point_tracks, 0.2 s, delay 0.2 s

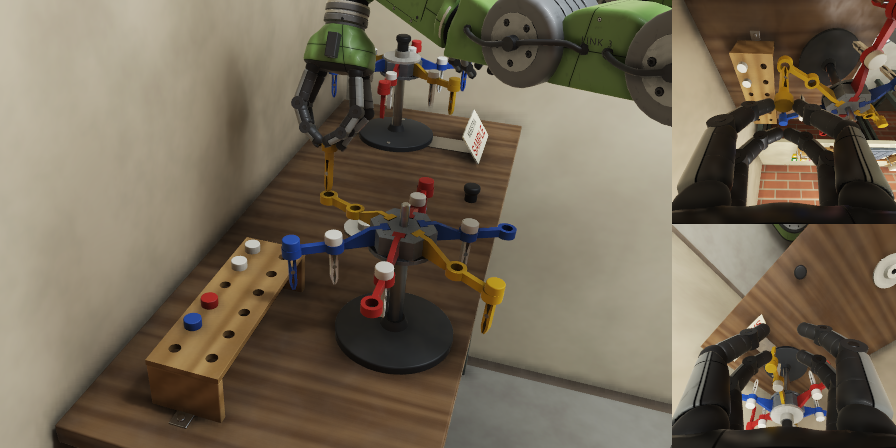R 262 -295 1280, -3 85 52, -86 25 -45, 29, tips 18 -23 146, 18 23 146, -18 23 146, -18 -23 147. L -12 -117 930, -16 98 13, 95 19 -25, 18, tips 18 16 147, 18 -18 147, -18 -8 144, -18 7 144. Base. Camera 647, 3 -85 -52
0: (483.9, 0.1, 1.217)
1: (484.7, 63.7, 1.291)
2: (464.5, 67.4, 1.269)
3: (0.018, -0.023, 0.146)
4: (0.018, 0.023, 0.146)
5: (-0.018, 0.023, 0.146)
6: (-0.018, -0.023, 0.147)
10: (340.5, 48.1, 0.915)
11: (339.3, 139.3, 0.926)
12: (313.2, 135.0, 0.935)
13: (0.018, 0.016, 0.147)
14: (0.018, -0.018, 0.147)
15: (-0.018, -0.008, 0.144)
16: (-0.018, 0.007, 0.144)
base: (0.000, 0.000, 0.000)

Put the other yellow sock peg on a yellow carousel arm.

0: (483.8, 0.0, 1.217)
1: (484.6, 63.6, 1.291)
2: (464.4, 67.4, 1.269)
5: (-0.018, 0.022, 0.146)
10: (337.6, 61.0, 0.928)
11: (332.2, 150.0, 0.938)
12: (317.2, 147.7, 0.944)
13: (0.018, 0.009, 0.145)
14: (0.018, -0.008, 0.143)
15: (-0.018, -0.007, 0.144)
16: (-0.018, 0.006, 0.144)
